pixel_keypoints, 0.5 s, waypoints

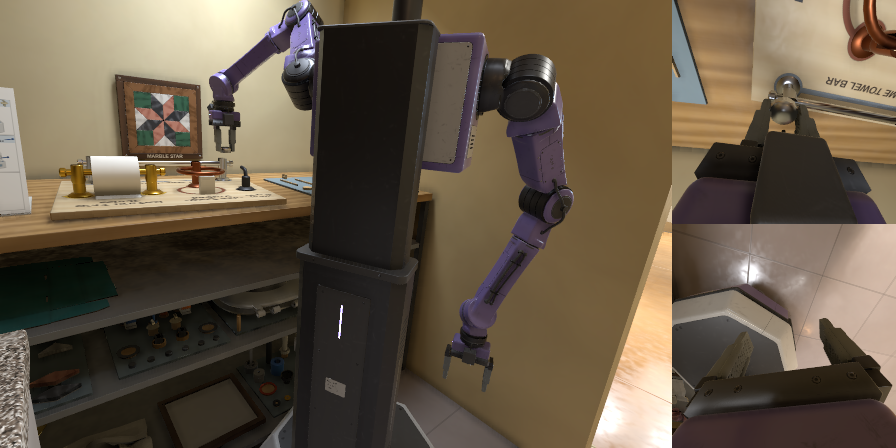R 366 440 994, -7 96 27, 90 18 -40, 94. L -386 -265 1221, -6 96 27, -82 10 -57, 37. Base. Camera 1082, 7 -96 -27

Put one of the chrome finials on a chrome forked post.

R634674500 L385336500383389509389390492 B500500500
